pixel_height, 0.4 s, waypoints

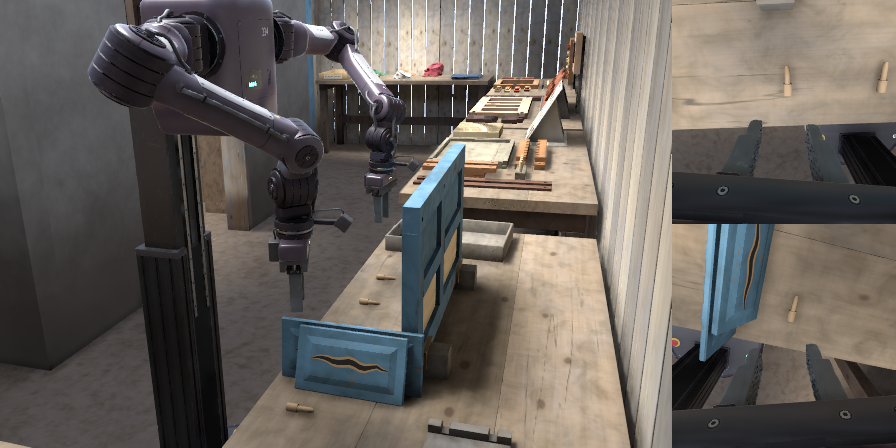R -81 472 1060, 0 100 0, -1 0 -100, 40. L 110 507 1675, 0 100 1, -43 1 -90, 40. Base. Camera 692, -1 30 95, 100 3 0

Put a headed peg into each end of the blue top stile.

R289377069500535499500 L379259056500485499500 B500500500
